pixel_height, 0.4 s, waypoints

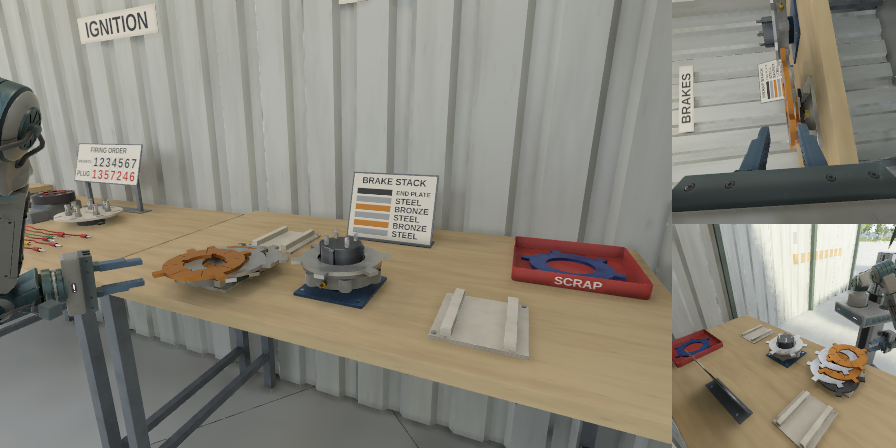R -409 295 727, 80 5 60, -5 100 -2, 34. Base. Camera 370, 0 27 96, 100 2 0

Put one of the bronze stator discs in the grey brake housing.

R164269067502500496500
